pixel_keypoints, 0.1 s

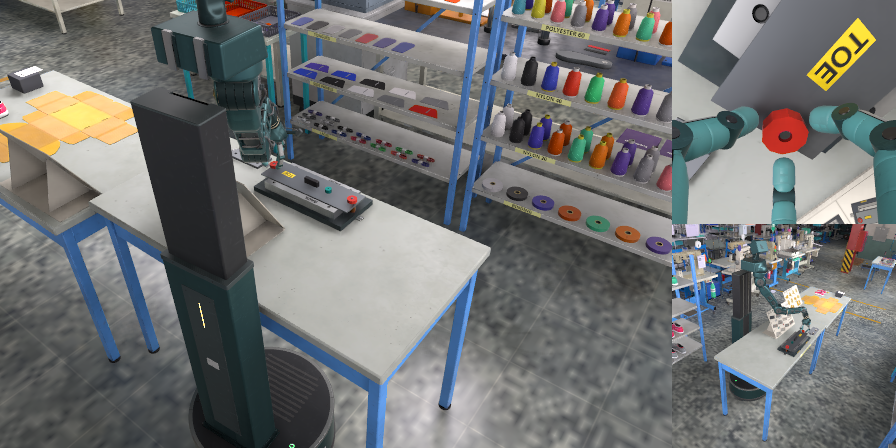R -229 -228 2096, -5 85 53, -46 45 -77, 44, tips 0 -30 152, 26 15 152, -26 15 152. Base. Camera 1204, -1 -78 -62

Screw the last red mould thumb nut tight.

R436362501440402502435412500t500500500i500499500m500500500 B500500500
